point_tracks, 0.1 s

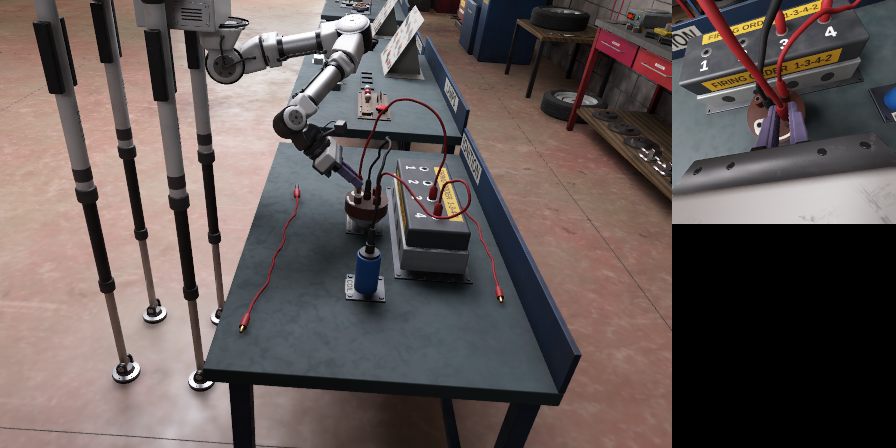R 54 -108 1270, 73 59 33, -4 52 -85, 14. Base. Camera 1502, 6 -85 -53
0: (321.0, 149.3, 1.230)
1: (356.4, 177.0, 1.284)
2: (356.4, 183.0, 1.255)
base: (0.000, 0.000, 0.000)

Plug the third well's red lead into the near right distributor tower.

0: (320.7, 153.0, 1.234)
1: (356.5, 181.2, 1.281)
2: (356.5, 184.8, 1.264)
